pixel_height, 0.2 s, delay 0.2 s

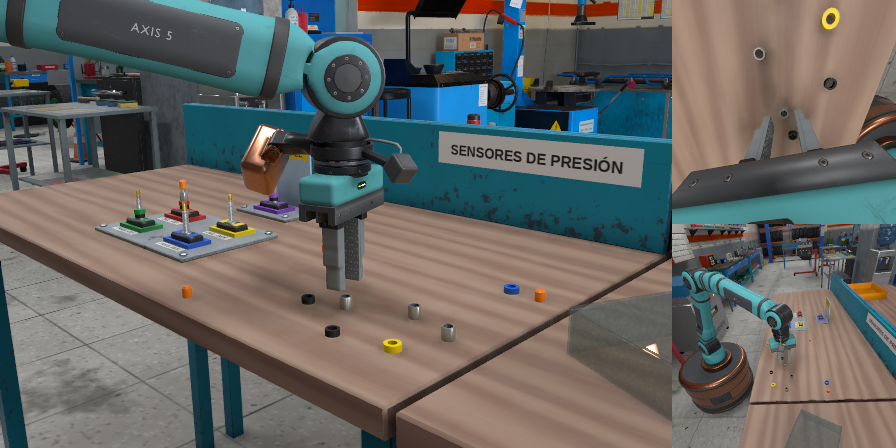R 5 255 757, 0 100 0, -52 0 -86, 30. Camera 296, -1 25 97, 100 2 0

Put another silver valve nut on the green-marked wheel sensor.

R344280034500505500500
